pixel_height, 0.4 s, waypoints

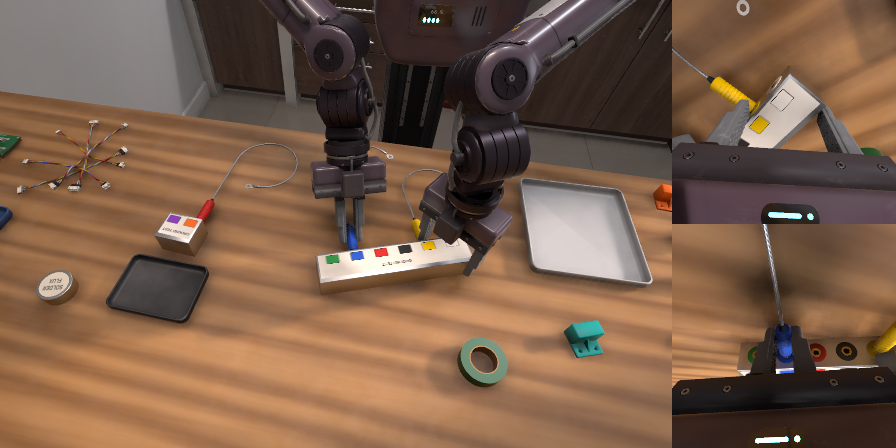R 26 539 389, 5 86 -50, 99 3 16, 15. L 174 522 345, -1 100 2, 71 2 -71, 75. Camera 562, 0 80 60, 100 0 0

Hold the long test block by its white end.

R348229019510498467485 L450254041498488499490
